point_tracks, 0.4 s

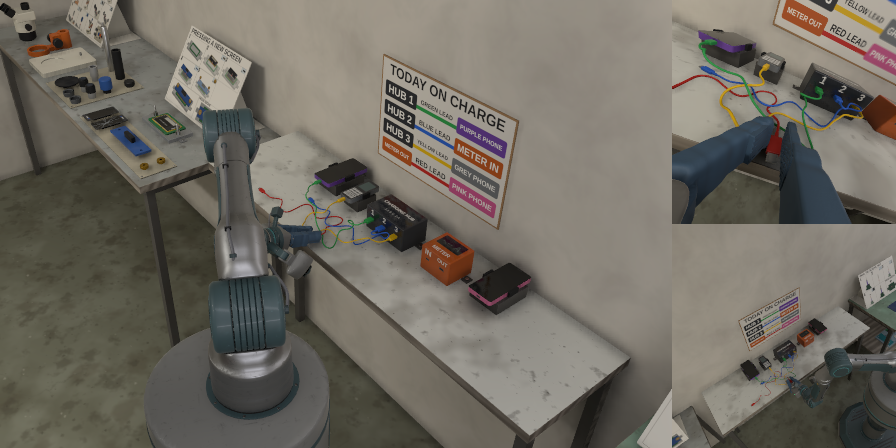R -56 32 1894, 74 -6 67, 64 38 -67, 15. Base. Camera 2024, 1 -80 -59
0: (278.9, 238.3, 1.814)
1: (310.3, 232.5, 1.906)
2: (318.3, 237.5, 1.882)
base: (0.000, 0.000, 0.000)

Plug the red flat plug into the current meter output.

0: (278.6, 227.0, 1.792)
1: (311.2, 222.1, 1.881)
2: (317.6, 226.1, 1.863)
